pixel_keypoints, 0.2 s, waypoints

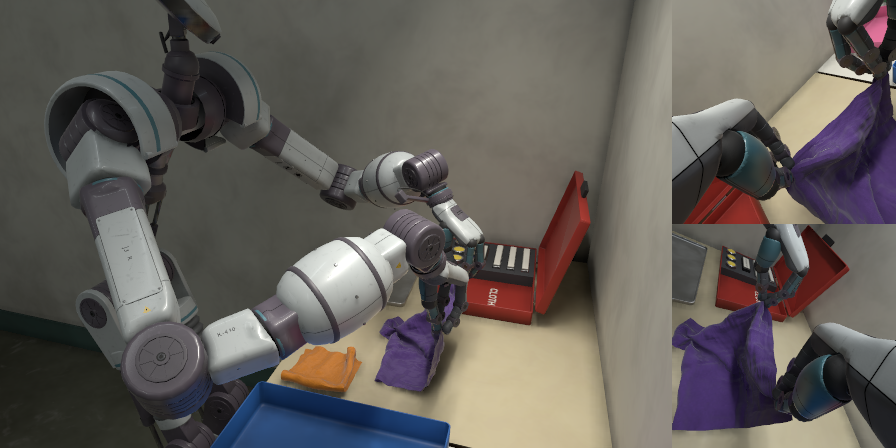R 206 196 1151, -1 93 38, 78 -23 59, 0, tips 20 50 154, 29 60 154, 6 63 155. L 282 115 1344, 0 93 38, -77 -24 59, 0, tips 21 -53 152, 30 -69 155, 6 -66 153. Base. Camera 802, 0 -92 -38

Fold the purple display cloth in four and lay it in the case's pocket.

R616581501608664501615658501t504520492i500489496m500494497 L632515502624584501632588501t502487495i499513495m500502499 B500500500
